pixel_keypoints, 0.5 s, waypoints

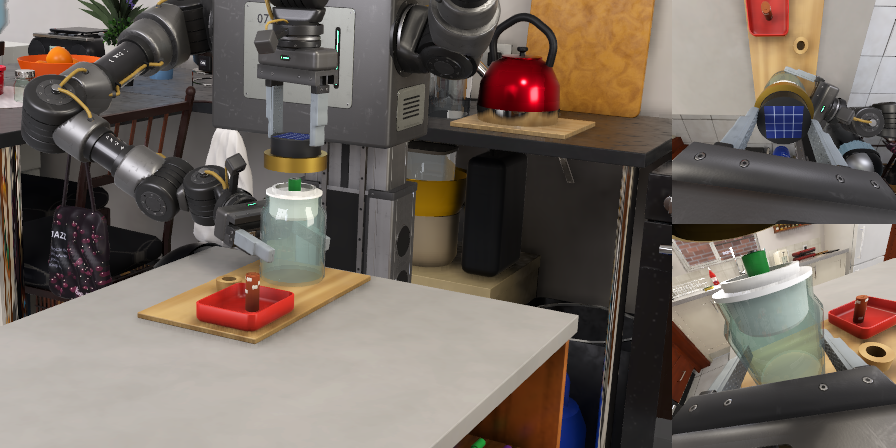R -59 33 1601, 66 37 -65, -74 15 -66, 93. L -56 -126 1564, -3 97 25, -75 -18 63, 69. Camera 1363, 3 -97 -25

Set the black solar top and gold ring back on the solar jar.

R408488500484525498430542502 L461239500439363498480374503
